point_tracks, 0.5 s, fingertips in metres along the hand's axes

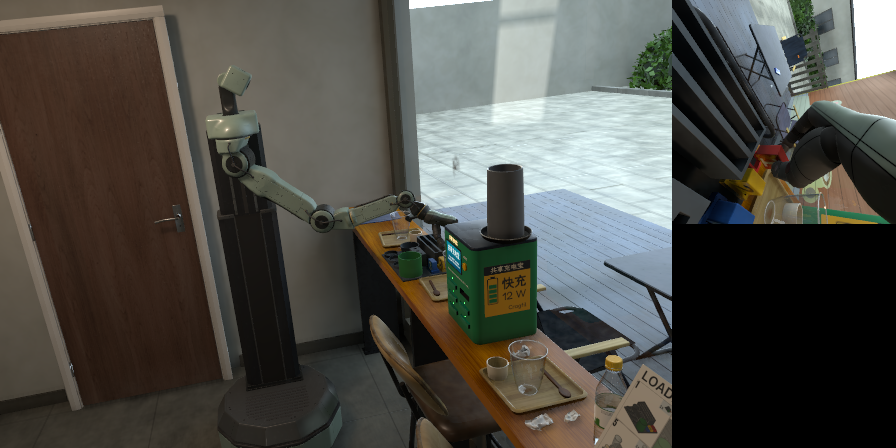R 453 93 2148, 26 93 -25, 96 -23 13, 6, tips 20 37 149, 21 72 150, 8 53 80, -14 51 71. Base. Camera 881, -11 -95 -31
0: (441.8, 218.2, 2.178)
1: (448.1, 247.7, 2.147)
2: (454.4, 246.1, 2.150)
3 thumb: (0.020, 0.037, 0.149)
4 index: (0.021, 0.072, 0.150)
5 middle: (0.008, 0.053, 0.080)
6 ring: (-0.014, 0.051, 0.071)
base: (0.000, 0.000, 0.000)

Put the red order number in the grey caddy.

0: (439.9, 221.6, 2.176)
1: (448.7, 250.8, 2.150)
2: (453.5, 249.1, 2.152)
3 thumb: (0.020, 0.042, 0.147)
4 index: (0.022, 0.067, 0.149)
5 middle: (0.008, 0.053, 0.079)
